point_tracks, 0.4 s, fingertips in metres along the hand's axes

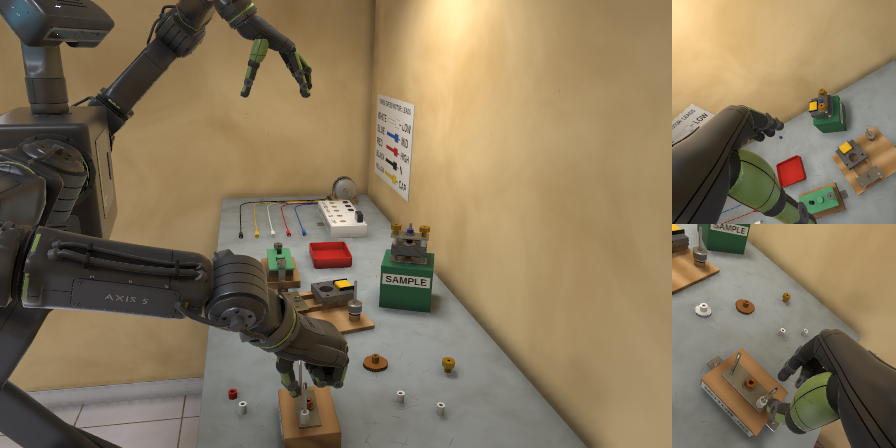R -37 218 707, -8 87 49, 88 -17 45, 12, tips 15 28 124, 16 66 126, 6 44 74, -10 40 66, -22 39 60. L -115 -255 996, -2 95 32, -96 7 -28, 96, tips 15 12 123, 21 -106 124, 4 -106 125, -13 -107 122, -28 -104 102. Base. Camera 530, 2 -95 -32
0: (312.8, 313.8, 0.648)
1: (296.9, 386.4, 0.699)
2: (318.1, 379.1, 0.714)
3 thumb: (0.015, 0.028, 0.124)
4 index: (0.016, 0.066, 0.126)
5 middle: (0.006, 0.044, 0.074)
6 ring: (-0.010, 0.040, 0.066)
7 little: (-0.022, 0.039, 0.060)
10: (274.1, 23.2, 0.958)
11: (244.7, 90.1, 0.979)
12: (304.4, 90.1, 1.012)
13 thumb: (0.015, 0.012, 0.123)
14 index: (0.021, -0.106, 0.124)
15 middle: (0.004, -0.106, 0.125)
16 ring: (-0.013, -0.107, 0.122)
17 little: (-0.028, -0.104, 0.102)
base: (0.000, 0.000, 0.000)

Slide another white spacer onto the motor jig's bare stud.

0: (371.9, 277.6, 0.686)
1: (352.6, 348.8, 0.738)
2: (371.4, 342.6, 0.753)
4 index: (0.015, 0.066, 0.125)
5 middle: (0.006, 0.044, 0.075)
10: (274.3, 23.2, 0.958)
11: (244.8, 90.1, 0.979)
12: (304.6, 90.2, 1.012)
